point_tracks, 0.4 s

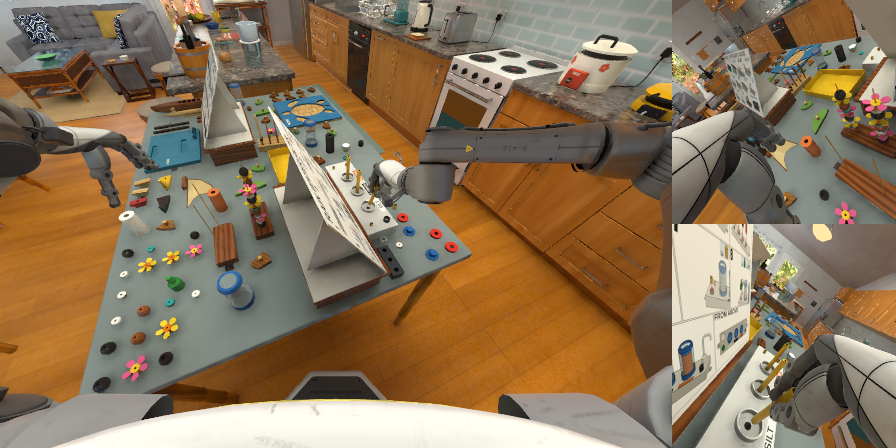R 121 -100 674, -12 36 92, -33 -89 31, 2, tips 17 40 134, 26 57 135, 7 59 135, -11 46 61. L -437 -92 486, 0 64 77, 0 77 -64, 104, tips 9 10 133, 25 -112 135, 7 -113 135, -11 -113 131. Base. Head 0 50. Camera 598, 0 -64 -77
0: (388.8, 165.8, 0.563)
1: (376.7, 192.9, 0.670)
2: (373.8, 186.6, 0.677)
3: (0.017, 0.040, 0.134)
4: (0.026, 0.057, 0.135)
5: (0.007, 0.059, 0.135)
6: (-0.011, 0.046, 0.061)
10: (86.3, 127.0, 0.394)
11: (115.6, 200.7, 0.447)
12: (148.6, 163.6, 0.526)
13: (0.009, 0.010, 0.133)
14: (0.025, -0.112, 0.135)
15: (0.007, -0.113, 0.135)
16: (-0.011, -0.113, 0.131)
base: (0.000, 0.000, 0.000)
head: (-0.001, 0.874)

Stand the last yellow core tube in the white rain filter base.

0: (388.3, 167.7, 0.567)
1: (376.1, 193.5, 0.676)
2: (373.6, 187.9, 0.681)
3: (0.017, 0.049, 0.132)
4: (0.025, 0.053, 0.134)
5: (0.007, 0.054, 0.133)
6: (-0.011, 0.046, 0.060)
10: (86.0, 126.9, 0.393)
11: (115.5, 200.9, 0.446)
12: (148.5, 163.5, 0.525)
base: (0.000, 0.000, 0.001)
